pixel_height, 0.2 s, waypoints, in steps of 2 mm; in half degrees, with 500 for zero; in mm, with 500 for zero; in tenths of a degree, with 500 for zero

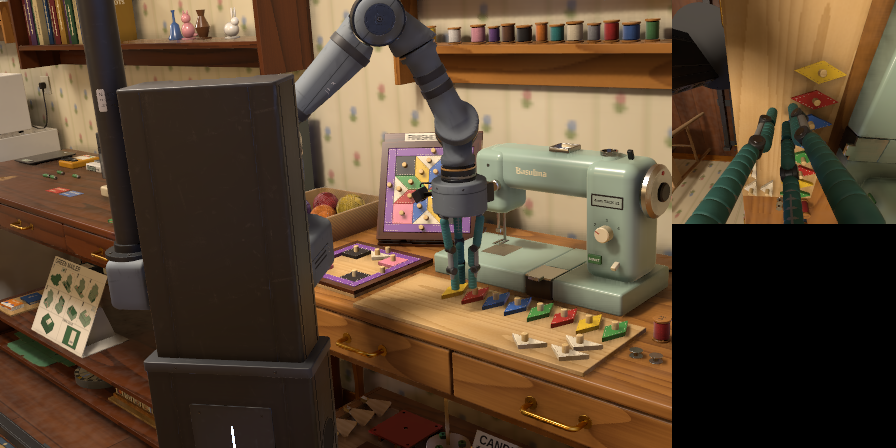R 196 548 1450, 0 100 1, -3 -1 100, 22. Base. Camera 1376, -2 28 96, 100 8 0

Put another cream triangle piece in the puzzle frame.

R478288414499500500500 B500500500
